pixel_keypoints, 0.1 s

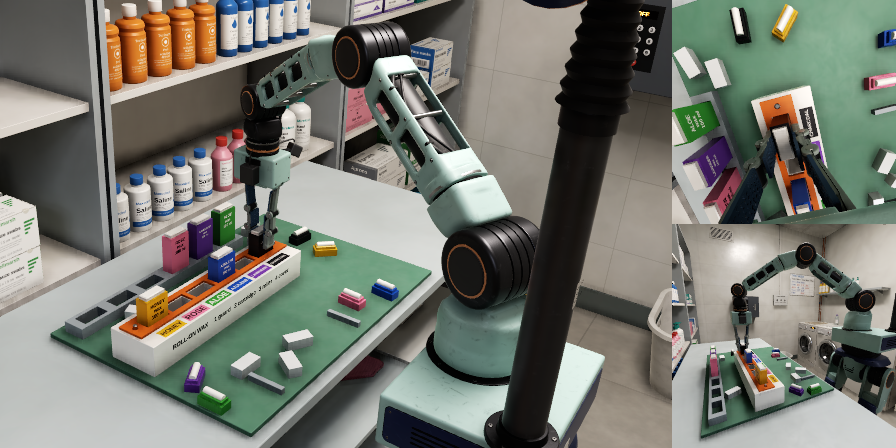R -150 23 1603, -6 90 44, 85 27 -45, 24. Base. Camera 847, 6 -90 -44

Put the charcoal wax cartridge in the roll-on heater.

R426441503420521499428525506 B500500500
